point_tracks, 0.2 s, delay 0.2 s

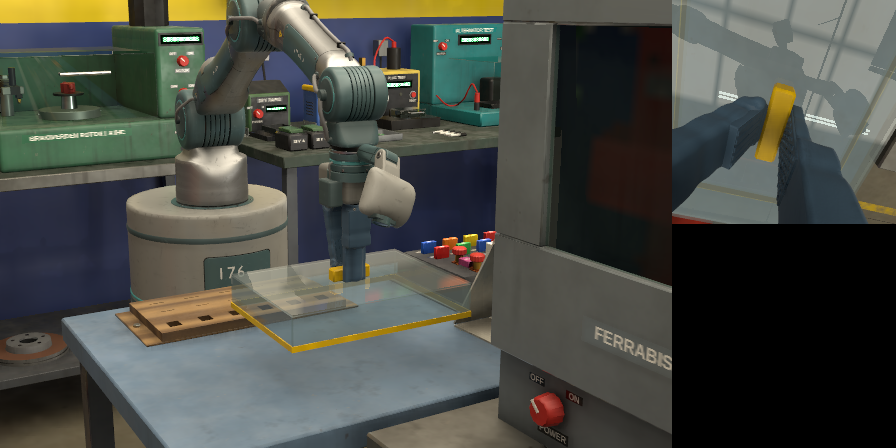R 23 67 1285, 0 97 24, 48 21 -85, 15. Base. Camera 499, 0 -97 -24
0: (351.3, 186.7, 1.257)
1: (345.0, 267.5, 1.300)
2: (357.4, 273.8, 1.270)
base: (0.000, 0.000, 0.000)

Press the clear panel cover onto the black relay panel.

0: (344.6, 161.2, 1.293)
1: (341.2, 241.7, 1.330)
2: (348.0, 244.9, 1.313)
